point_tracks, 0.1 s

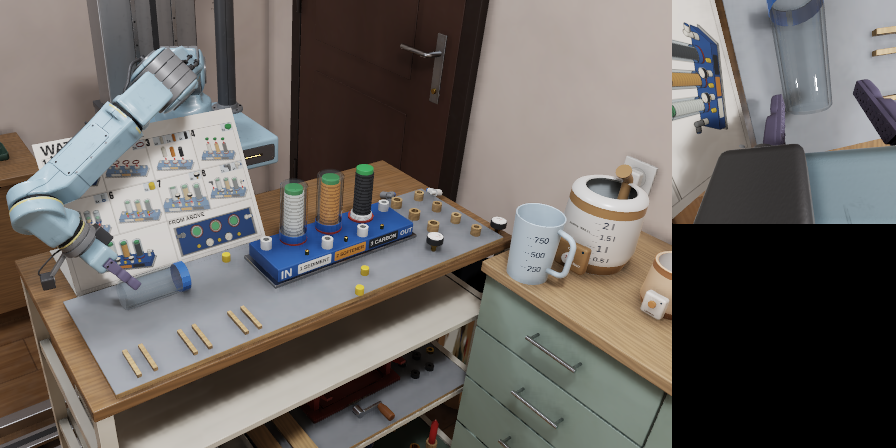R -406 91 1208, 55 61 57, 59 20 -78, 68. Base. Camera 1584, 5 -86 -51
0: (68.8, 232.6, 1.140)
1: (111.2, 265.3, 1.243)
2: (126.6, 277.5, 1.174)
base: (0.000, 0.000, 0.000)

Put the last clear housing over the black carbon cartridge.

0: (77.0, 245.1, 1.157)
1: (118.2, 276.3, 1.260)
2: (133.8, 289.0, 1.191)
